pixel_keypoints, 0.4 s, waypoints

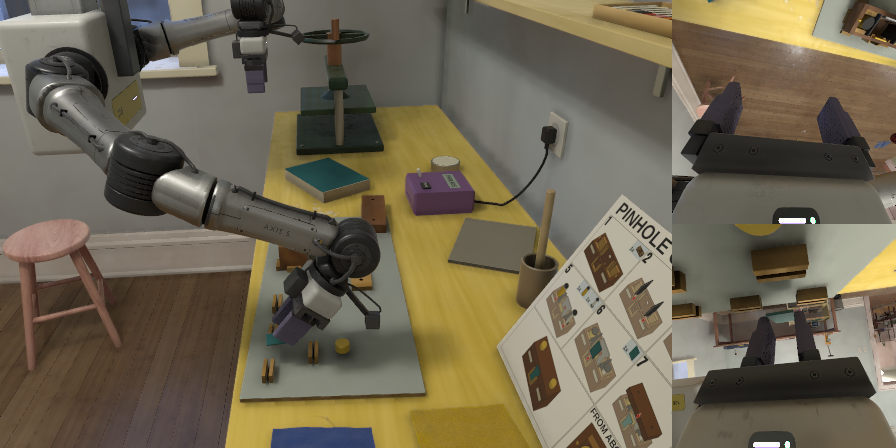R -78 163 874, -61 74 27, 15 45 -88, 27. L -181 -327 1275, 3 89 46, 6 45 -89, 94. Base. Camera 607, -3 -89 -46

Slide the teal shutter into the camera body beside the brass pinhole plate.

R476483520445570516445580544 L416206500 B500500500
